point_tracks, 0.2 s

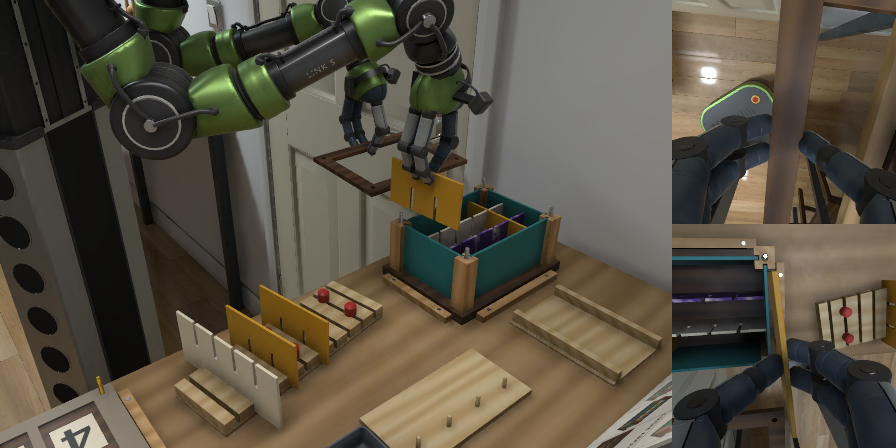R 130 -76 857, -9 91 40, -74 21 -64, 0, tips 0 -7 145, 12 8 147, -12 9 146. L 55 -150 1127, 2 87 49, 61 38 -70, 17, tips 0 18 145, 12 -16 146, -12 -16 145. Base. Camera 566, -2 -87 -49
0: (439.3, 85.0, 0.810)
1: (430.8, 168.7, 0.864)
2: (421.7, 170.8, 0.851)
3: (0.000, -0.007, 0.145)
4: (0.012, 0.008, 0.147)
5: (-0.012, 0.009, 0.146)
10: (364.4, 79.5, 1.068)
11: (370.8, 145.7, 1.114)
12: (358.1, 140.1, 1.139)
13: (0.000, 0.018, 0.145)
14: (0.012, -0.016, 0.146)
15: (-0.012, -0.016, 0.145)
base: (0.000, 0.000, 0.000)

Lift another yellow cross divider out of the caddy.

0: (391.6, 121.7, 0.796)
1: (385.6, 204.7, 0.849)
2: (376.2, 207.6, 0.836)
3: (0.000, 0.008, 0.138)
4: (0.012, -0.004, 0.141)
5: (-0.012, -0.003, 0.141)
10: (364.5, 79.4, 1.068)
11: (368.3, 144.5, 1.119)
12: (360.7, 141.1, 1.134)
13: (0.000, -0.004, 0.135)
14: (0.012, 0.002, 0.138)
15: (-0.012, 0.000, 0.138)
